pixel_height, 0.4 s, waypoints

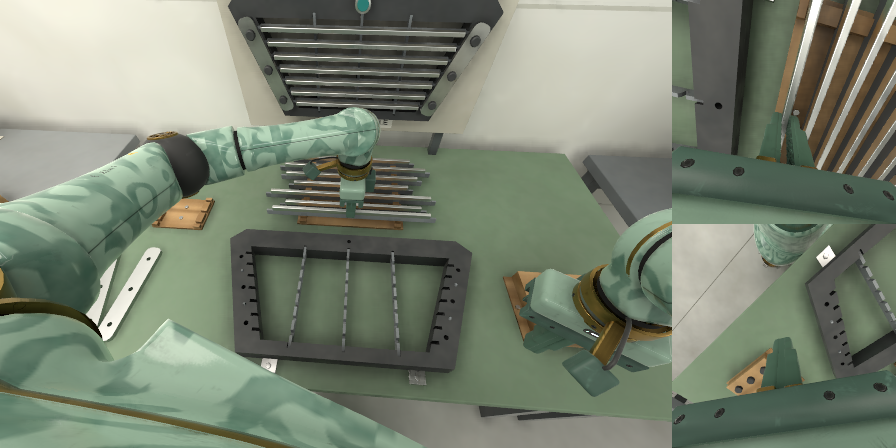R 270 391 98, -1 100 0, -85 -1 53, 0. L 34 490 414, 0 100 0, 7 0 100, 8. Base. Head 23 53. Camera 543, 0 80 61, 100 0 0

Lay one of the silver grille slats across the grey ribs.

R535341152 L350220092500500500492 B500500500 E500500
